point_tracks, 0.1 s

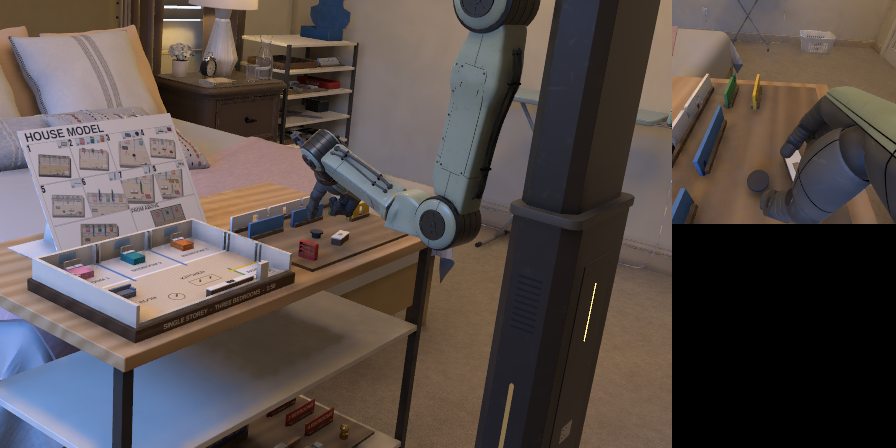R -28 -29 1990, -38 67 64, 80 -11 59, 27, tips 19 24 149, 20 88 150, 8 53 90, -13 48 80. Base. Camera 658, 10 -95 -30
0: (342.9, 175.0, 1.913)
1: (315.2, 211.6, 1.976)
2: (331.4, 209.6, 2.004)
3: (0.019, 0.024, 0.149)
4: (0.020, 0.088, 0.150)
5: (0.008, 0.053, 0.090)
6: (-0.013, 0.048, 0.080)
base: (0.000, 0.000, 0.000)

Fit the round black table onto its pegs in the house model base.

0: (343.7, 179.5, 1.920)
1: (316.6, 215.1, 1.986)
2: (333.2, 213.4, 2.012)
3: (0.019, 0.025, 0.149)
5: (0.008, 0.052, 0.090)
